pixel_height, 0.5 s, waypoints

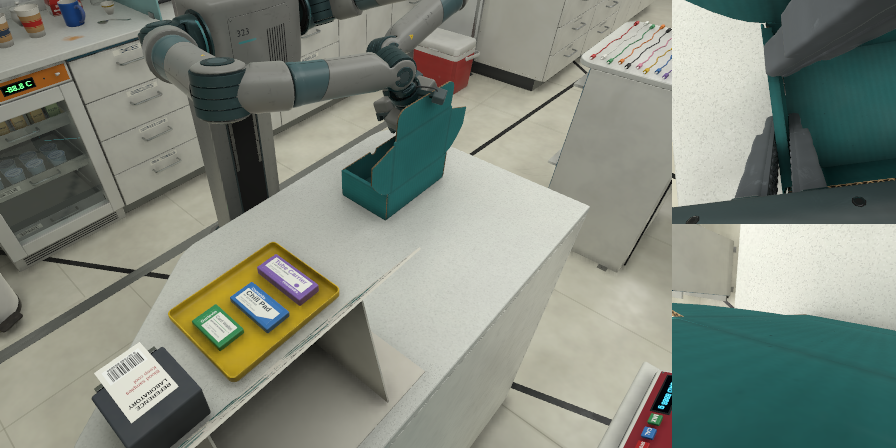R 215 625 972, 42 86 28, -61 50 -61, 0. L 187 682 1016, 32 91 -27, -71 3 -71, 11. Base. Camera 718, -1 67 74, 100 2 0

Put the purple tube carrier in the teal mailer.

R383138143491498512517 L422113145500499500522 B500500500
